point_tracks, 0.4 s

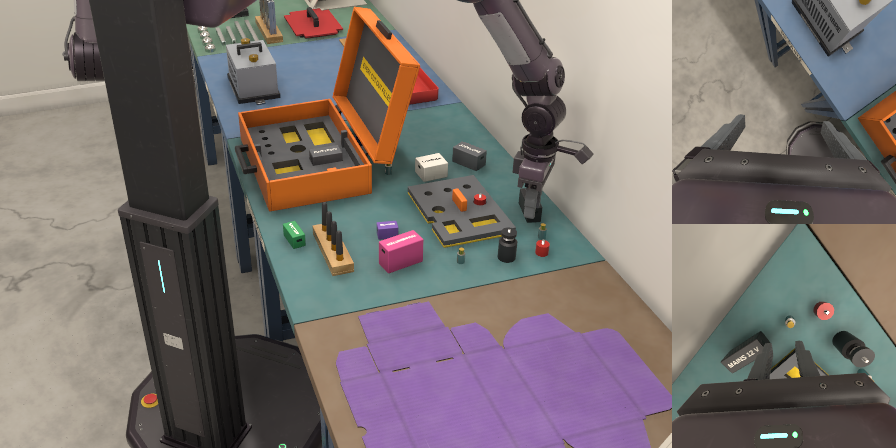R 397 -35 1720, 3 82 57, -43 52 -74, 32. L -447 -390 2089, 17 60 78, 91 22 -36, 110. Base. Camera 1817, -3 -82 -57
0: (537.8, 154.2, 1.652)
1: (534.6, 199.3, 1.739)
2: (528.1, 212.4, 1.701)
10: (136.0, 26.1, 1.996)
11: (175.5, 68.1, 2.066)
12: (131.6, 60.3, 2.113)
base: (0.000, 0.000, 0.000)

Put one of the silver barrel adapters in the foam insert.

0: (551.9, 161.9, 1.634)
1: (548.9, 207.3, 1.720)
2: (540.6, 220.2, 1.683)
10: (135.6, 26.2, 1.996)
11: (175.1, 68.2, 2.066)
12: (131.2, 60.4, 2.113)
